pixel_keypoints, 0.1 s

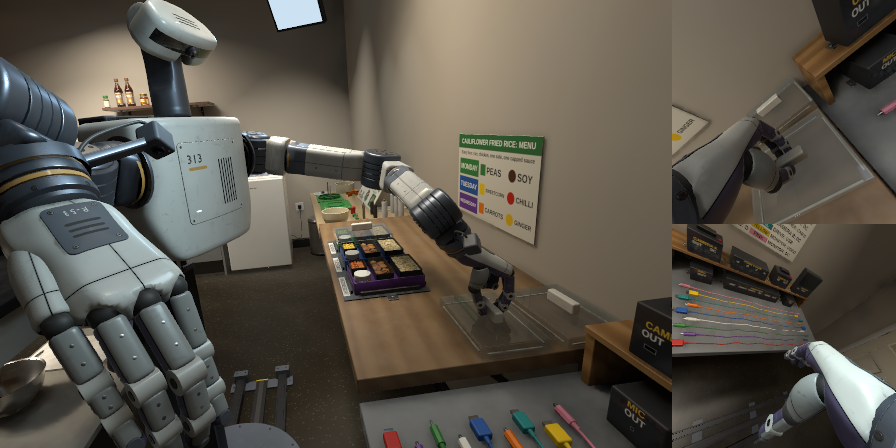R -129 115 254, 7 96 27, 83 9 -55, 96, tips 15 -12 123, 21 106 124, 4 106 125, -13 107 122, -28 104 102. L 297 163 677, 7 96 27, -99 10 -9, 11, tips 15 -34 124, 24 -60 125, 6 -60 125, -10 -40 63, -21 -39 57. Base. Camera 400, -7 -96 -27

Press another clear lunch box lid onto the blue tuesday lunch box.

R283498500 L652518500645606500654604498t501484494i499507497m501506498r500500498l501500499
